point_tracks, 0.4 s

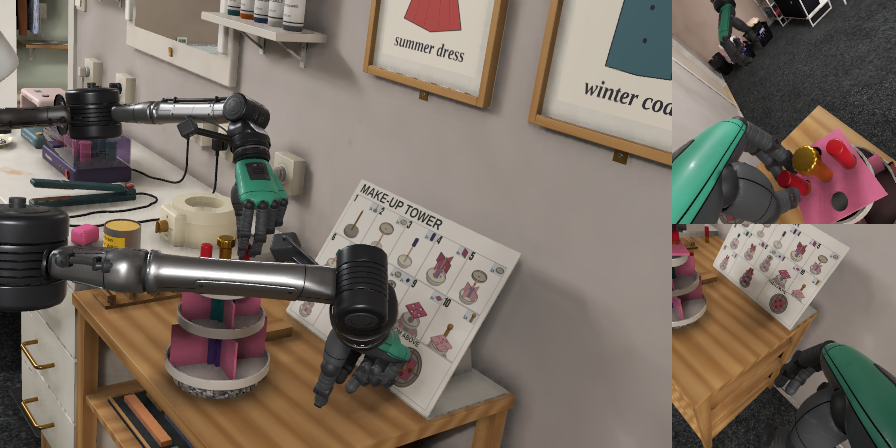R -1 189 945, -36 82 45, 54 -21 82, 38, tips 15 21 124, 23 74 125, 6 73 125, -10 40 66, -21 39 60. L -143 36 1290, -12 96 27, -39 -29 87, 10, tips 14 -33 125, 24 -59 126, 6 -59 125, -10 -43 56, -22 -42 51. Base. Camera 1432, 11 -94 -32
0: (373.7, 305.7, 0.891)
1: (320.6, 395.7, 0.921)
2: (347.5, 377.0, 0.968)
3: (0.015, 0.021, 0.124)
4: (0.023, 0.074, 0.125)
5: (0.006, 0.073, 0.125)
6: (-0.010, 0.040, 0.066)
7: (-0.021, 0.039, 0.060)
10: (251.7, 171.8, 1.257)
11: (241.8, 242.6, 1.303)
12: (247.4, 248.8, 1.276)
13: (0.014, -0.033, 0.125)
14: (0.024, -0.059, 0.126)
15: (0.006, -0.059, 0.125)
16: (-0.010, -0.043, 0.056)
17: (-0.022, -0.042, 0.051)
base: (0.000, 0.000, 0.000)

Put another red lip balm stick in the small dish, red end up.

0: (373.8, 305.8, 0.891)
1: (320.6, 395.8, 0.921)
2: (347.7, 377.0, 0.969)
3: (0.015, 0.020, 0.124)
7: (-0.021, 0.040, 0.060)
10: (251.8, 172.1, 1.257)
11: (240.9, 241.8, 1.308)
12: (248.6, 250.3, 1.271)
13: (0.014, -0.027, 0.125)
14: (0.023, -0.068, 0.126)
15: (0.006, -0.066, 0.125)
16: (-0.010, -0.042, 0.057)
17: (-0.022, -0.041, 0.052)
